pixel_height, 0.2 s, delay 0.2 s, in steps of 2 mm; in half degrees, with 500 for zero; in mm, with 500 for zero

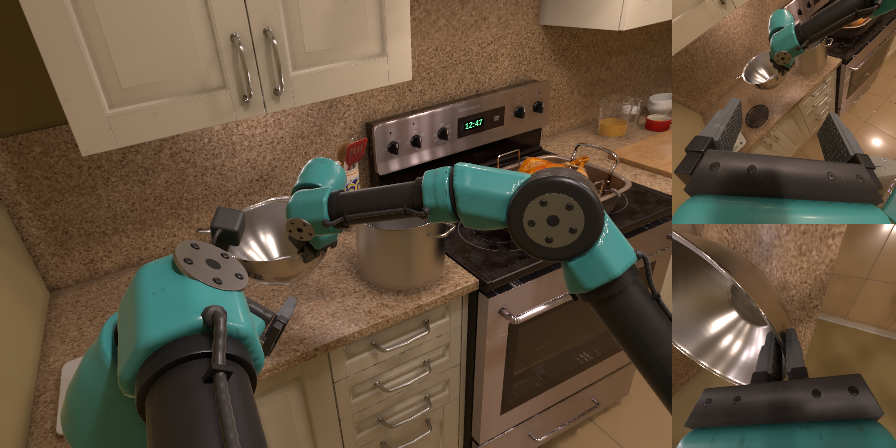R -114 517 808, -25 91 32, 58 40 -71, 9. L -137 300 402, 14 31 94, 82 50 -28, 94. Camera 1680, -6 49 87, 99 11 0

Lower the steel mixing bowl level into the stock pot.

R327224603502504501491
